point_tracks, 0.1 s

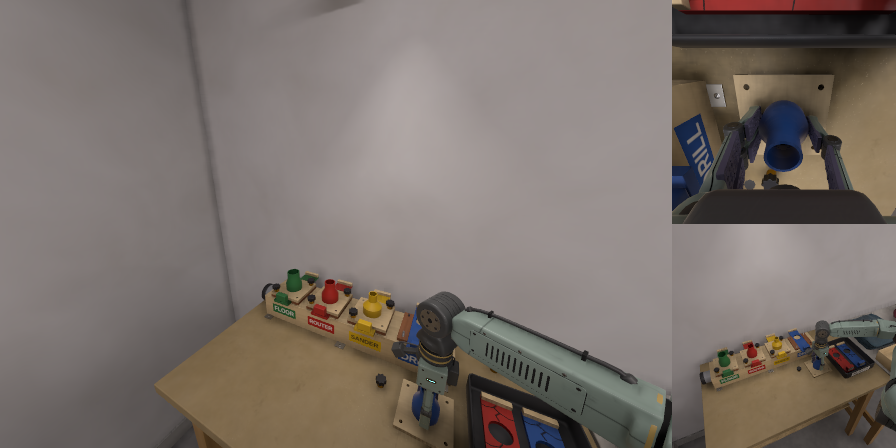R 204 408 505, 0 96 29, -45 26 -85, 56. Base. Camera 569, 0 -96 -29
0: (431.9, 362.7, 0.470)
1: (427.1, 388.9, 0.537)
2: (423.4, 421.0, 0.473)
base: (0.000, 0.000, 0.000)

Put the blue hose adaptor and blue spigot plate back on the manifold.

0: (432.2, 360.9, 0.468)
1: (427.3, 388.0, 0.534)
2: (423.8, 418.5, 0.473)
